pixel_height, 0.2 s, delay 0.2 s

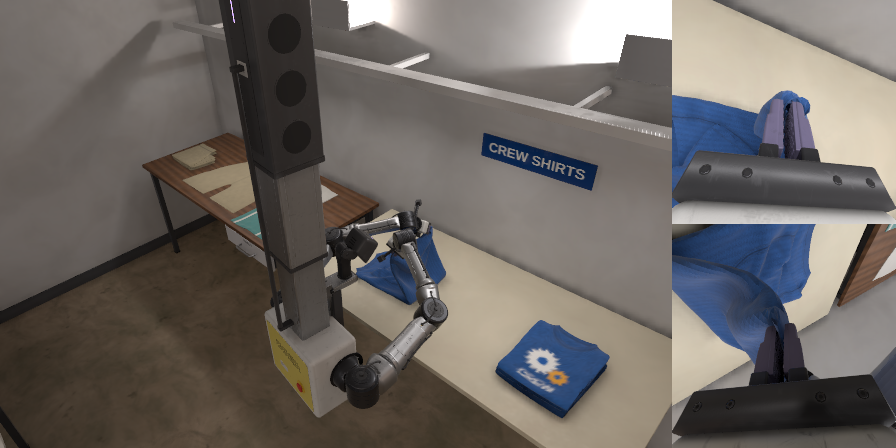R 172 1271 1672, -12 79 60, -70 -50 51, 5. L 320 1269 1821, 56 63 54, 76 -13 -64, 7. Base. Camera 1529, -4 55 83, 100 7 0

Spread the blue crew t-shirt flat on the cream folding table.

R386249240500500500499 L416227243499498501499 B500500500
